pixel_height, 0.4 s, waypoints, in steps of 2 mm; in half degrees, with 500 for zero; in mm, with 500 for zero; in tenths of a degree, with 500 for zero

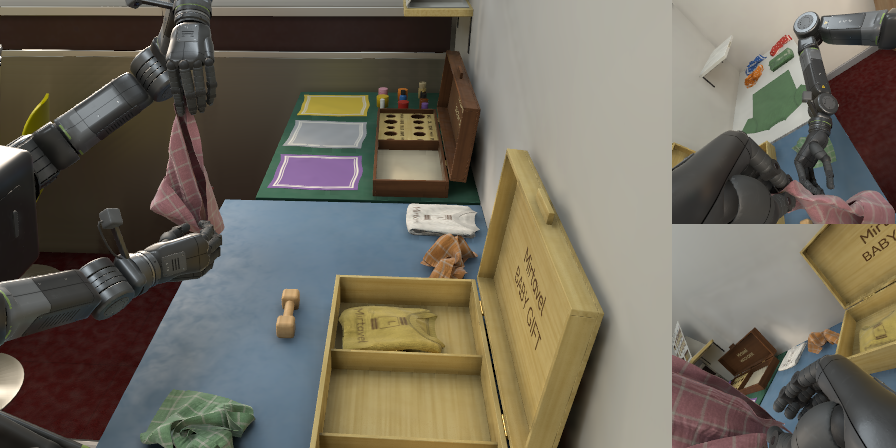R -256 540 1007, -5 12 99, 100 0 5, 15, tips 16 34 123, 21 63 125, 4 64 125, -13 66 121, -27 68 109. L -264 347 1088, -2 100 -6, -6 6 100, 0, tips 14 -45 123, 21 -51 126, 2 -46 125, -13 -47 121, -28 -49 109. Base. Camera 1561, -1 47 88, 100 1 0

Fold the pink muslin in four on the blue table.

R193222511500489500507t500495501i500502501m500502500r500500500l500500500 L184106607t506470484i498521490m502508496r500500500l500499500 B500500500
